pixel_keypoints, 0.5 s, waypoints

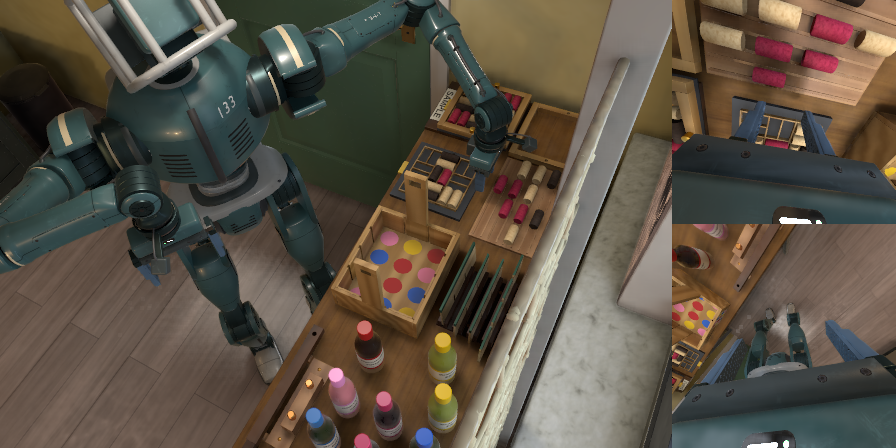R -257 68 1051, 13 55 82, -90 42 -13, 110. L 347 -109 1420, 11 55 82, -48 76 -44, 51. Base. Camera 1221, -13 -55 -82

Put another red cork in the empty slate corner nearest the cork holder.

R326500500 L670378506659444507670411506 B500500500
